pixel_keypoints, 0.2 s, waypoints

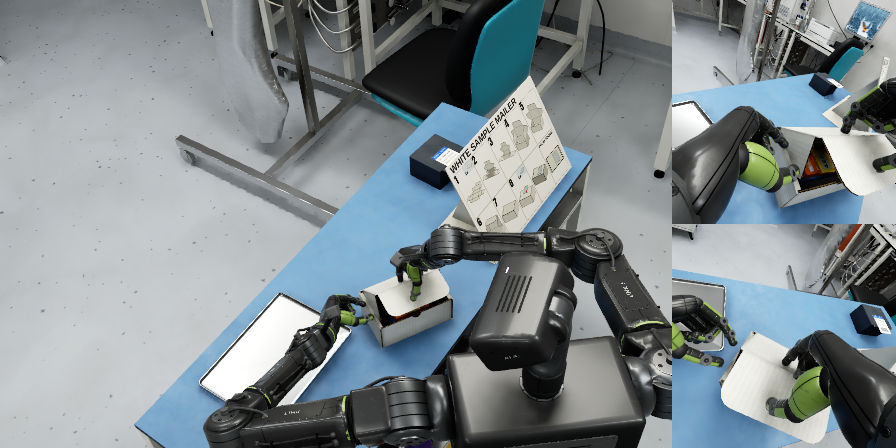R 162 142 1800, -6 80 60, -37 -58 73, 32, tips 15 14 124, 15 79 125, 6 44 74, -10 40 66, -21 39 59. L 66 200 1828, 83 5 56, 40 65 -65, 14, tips 16 -26 125, 15 -67 125, 6 -43 74, -10 -40 66, -21 -39 60. Base. Camera 1593, -11 -67 -73

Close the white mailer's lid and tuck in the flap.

R575530500573601501566583499t500500500i500498500m500500499r500500500l500500499 L490630506536639504529619507t500507500i500494500m500500500r500500500l500500500 B500500500
